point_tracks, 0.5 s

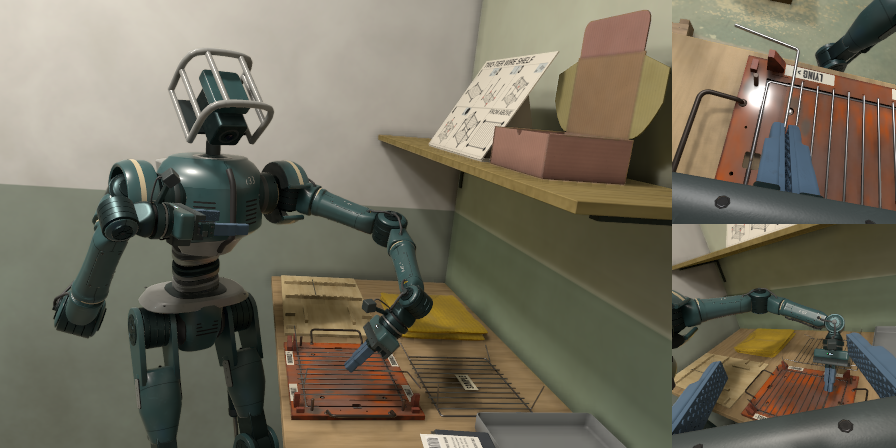R -213 -3 1101, 78 3 63, 61 22 -76, 110. L 35 324 1297, -70 71 7, -12 -22 97, 2. Base. Camera 691, 9 -97 -21
0: (166.8, 219.4, 1.026)
1: (211.2, 214.2, 1.151)
2: (242.1, 229.0, 1.052)
10: (387.1, 327.8, 1.289)
11: (349.4, 361.8, 1.308)
12: (350.8, 366.2, 1.287)
base: (0.000, 0.000, 0.000)

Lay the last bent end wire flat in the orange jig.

10: (384.8, 336.5, 1.293)
11: (347.4, 370.5, 1.311)
12: (348.6, 374.7, 1.292)
